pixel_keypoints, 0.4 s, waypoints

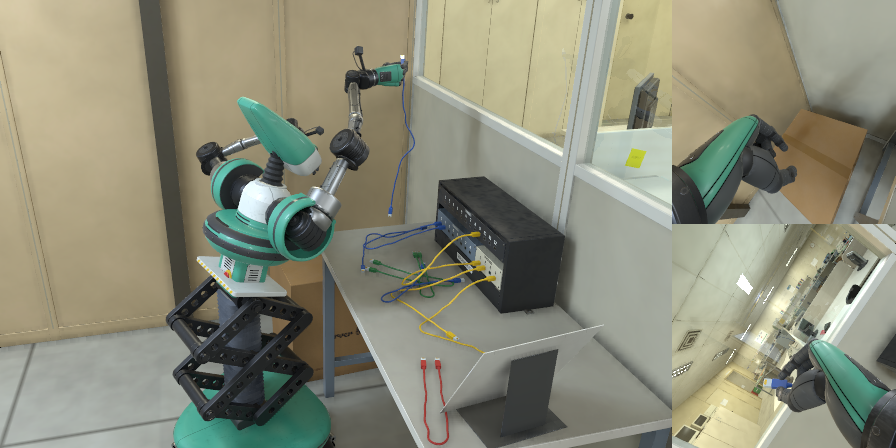R 233 -568 2214, 45 -49 75, 89 17 -42, 2, tips 10 34 124, 16 57 126, 6 45 63, -10 43 56, -22 42 51. L -81 -214 2465, 21 92 34, -27 39 -88, 14, tips 15 -27 124, 15 -68 126, 6 -43 74, -10 -40 66, -21 -39 59. Base. Camera 1776, 0 -91 -41

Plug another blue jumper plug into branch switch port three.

R552274500563259499567259501t503513496i502488495m500500500r500500500l500500501 L472374500477418502480416498t500500500i500500500m500500500r500500500l500500500 B501500500
